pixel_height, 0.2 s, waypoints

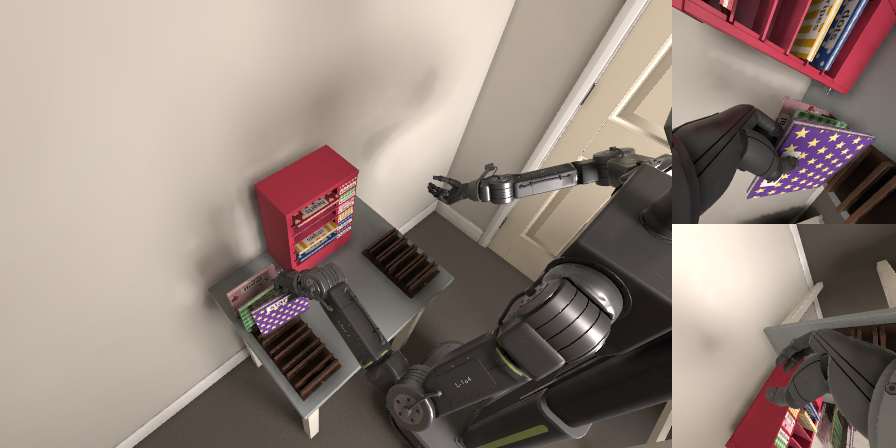R 344 844 813, -91 -14 38, -11 99 11, 29, tips 13 18 105, 20 61 106, 5 60 105, -8 33 55, -18 32 50. L -95 888 434, -29 93 -21, 58 -1 -81, 6, tips 13 -26 104, 21 -44 106, 5 -45 105, -8 -33 51, -17 -32 46. Base. Camera 1076, 3 80 60, 100 -4 0

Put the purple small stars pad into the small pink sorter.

R433182232t500500499i500500500m500500500l500500500 L295293217487547498494t504470485i494517491m499514491r500500500l500500500
